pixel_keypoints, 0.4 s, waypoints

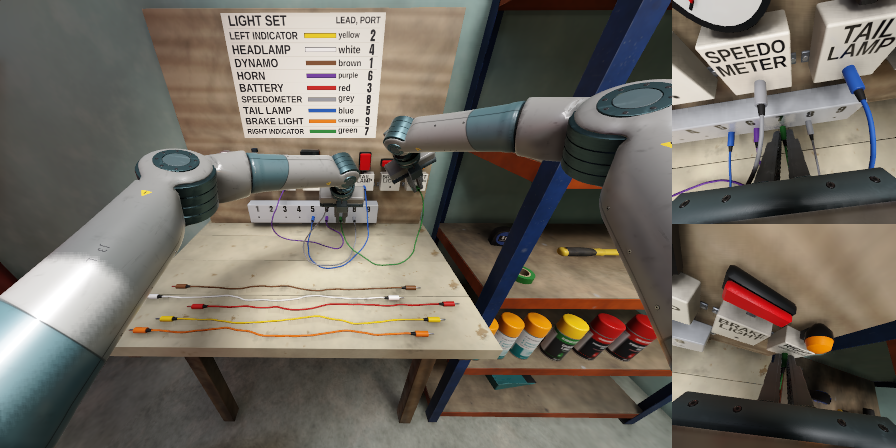R 270 -125 749, 44 32 84, 85 -45 -27, 10. L 17 -20 792, 0 44 90, 100 1 -1, 11. Base. Camera 449, 0 -86 -51

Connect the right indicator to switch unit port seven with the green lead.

R573414504576444503581440507 L504463508506489509500489509 B500500500
